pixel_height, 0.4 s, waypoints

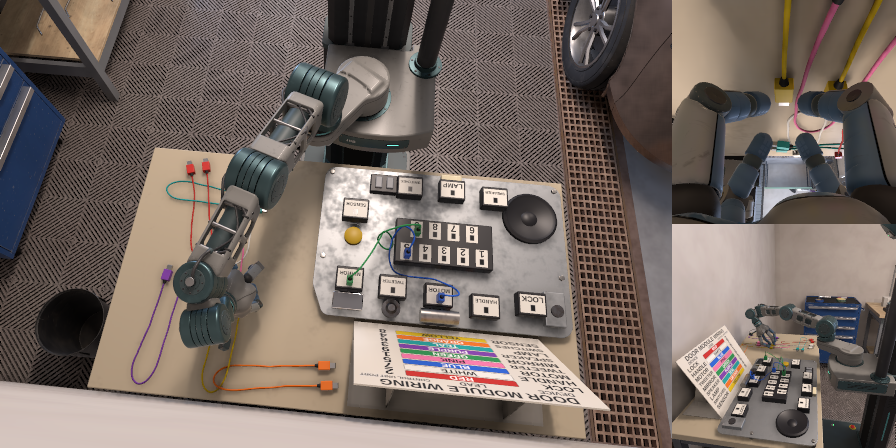R -205 1027 283, 5 83 55, -66 -39 65, 42, tips 0 -31 158, 31 0 157, 0 30 157, -30 0 158. Base. Camera 1074, 1 93 38, 100 -1 0

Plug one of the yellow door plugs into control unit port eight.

R242279034500500500501t500500500i500500500m500499500r501500500 B500500500
